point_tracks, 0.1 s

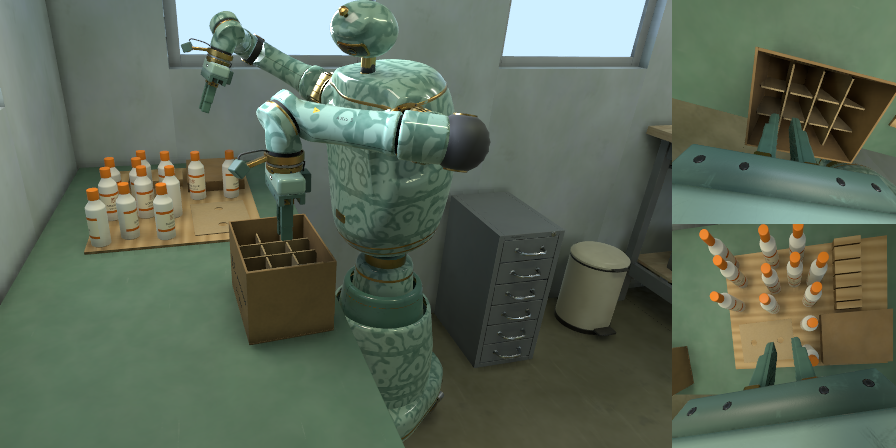R -356 -318 1384, -35 90 27, -40 -40 82, 22. L -94 12 936, -4 90 43, -32 -42 85, 16. Base. Camera 617, 4 -90 -43
0: (216.5, 62.3, 1.351)
1: (205.4, 107.5, 1.366)
2: (202.4, 104.1, 1.401)
10: (283.5, 167.6, 0.884)
11: (281.6, 225.5, 0.951)
12: (286.2, 233.9, 0.921)
base: (0.000, 0.000, 0.000)

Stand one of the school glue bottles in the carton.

0: (216.6, 62.3, 1.352)
1: (205.4, 107.4, 1.367)
2: (202.4, 104.1, 1.401)
10: (283.4, 167.6, 0.885)
11: (281.6, 225.4, 0.952)
12: (286.1, 233.8, 0.921)
base: (0.001, 0.005, -0.006)
